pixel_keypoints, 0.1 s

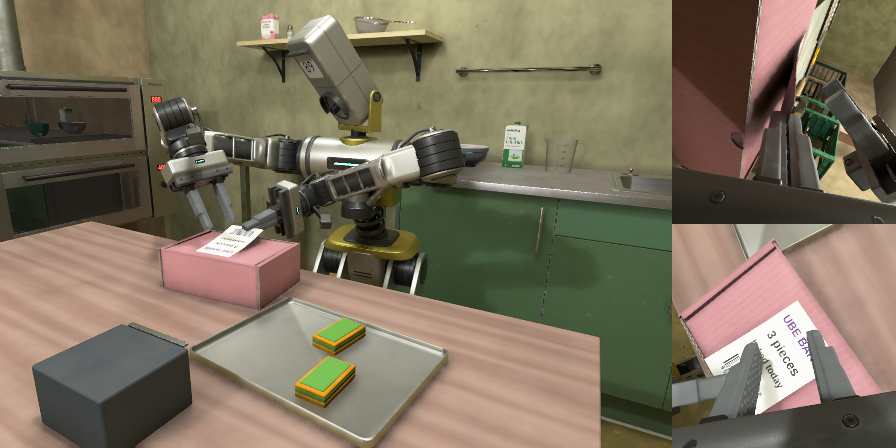R -216 -9 818, 41 91 -5, -71 29 -64, 37. L -173 8 893, -70 40 -59, -9 -87 -49, 0. Base. Camera 1201, 1 -96 -27

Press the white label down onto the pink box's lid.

R360426502400505504373521505 L458474503412499501415516504 B500500500
